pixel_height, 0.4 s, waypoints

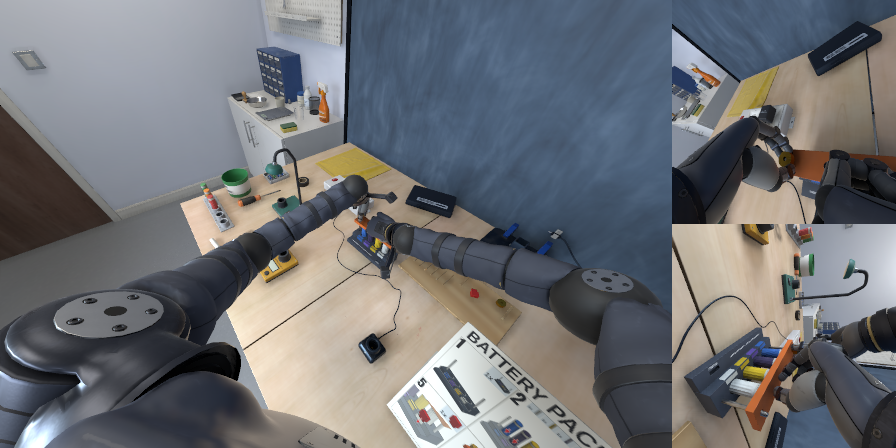R 157 571 515, 39 74 55, -82 0 58, 1, tips 14 35 124, 16 59 125, 6 44 74, -10 40 66, -21 39 59. L 92 570 599, 0 100 0, -25 0 -97, 15, tips 15 -33 124, 23 -62 125, 6 -64 125, -10 -40 62, -21 -40 56. Base. Head 29 46. Camera 686, 0 71 70, 100 0 0

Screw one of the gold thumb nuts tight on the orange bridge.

R382234107499500500499t506501500i500498500m500500500r500500500l500500501 L360215115500534500485t503471487i498515495m500515493r500500496l500500498 B500500500
